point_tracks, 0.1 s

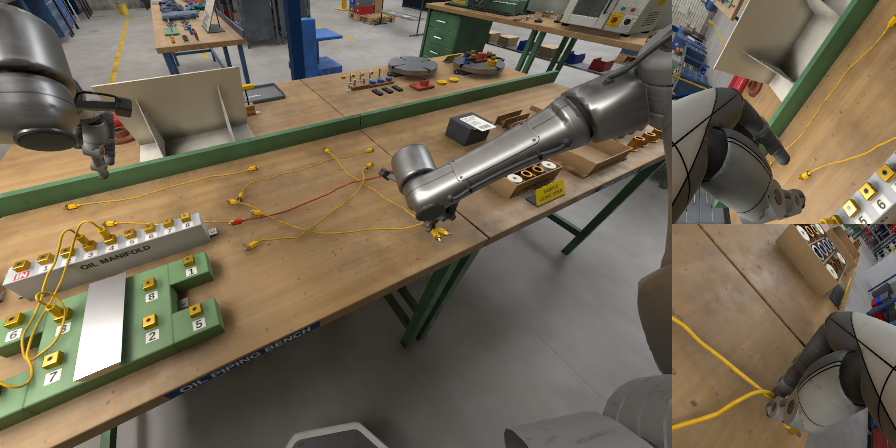R 249 4 685, 10 78 61, 82 -41 39, 0, tips 17 42 135, 18 57 136, 7 47 76, -11 44 67. L -436 -112 501, -29 74 61, 33 68 -66, 16, tips 15 -28 134, 16 -73 135, 7 -47 80, -11 -43 71. Base. Head -9 46. Camera 537, 0 -69 -72
0: (437.6, 184.0, 0.611)
1: (428.4, 226.0, 0.681)
2: (433.6, 222.8, 0.689)
3: (0.017, 0.042, 0.135)
4: (0.018, 0.057, 0.136)
5: (0.007, 0.047, 0.076)
6: (-0.011, 0.044, 0.067)
10: (87.4, 99.0, 0.428)
11: (102.9, 168.9, 0.489)
12: (107.5, 158.9, 0.513)
13: (0.015, -0.028, 0.134)
14: (0.016, -0.073, 0.135)
15: (0.007, -0.047, 0.080)
16: (-0.011, -0.043, 0.071)
base: (0.000, 0.000, 0.000)
head: (-0.151, 0.801)

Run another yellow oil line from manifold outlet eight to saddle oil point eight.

0: (432.1, 170.9, 0.589)
1: (423.0, 215.4, 0.660)
2: (428.2, 212.0, 0.668)
3: (0.018, 0.050, 0.132)
4: (0.020, 0.047, 0.133)
5: (0.007, 0.047, 0.075)
6: (-0.011, 0.044, 0.066)
10: (87.4, 99.2, 0.428)
11: (102.9, 169.0, 0.489)
12: (107.5, 159.0, 0.513)
14: (0.016, -0.074, 0.135)
16: (-0.011, -0.043, 0.070)
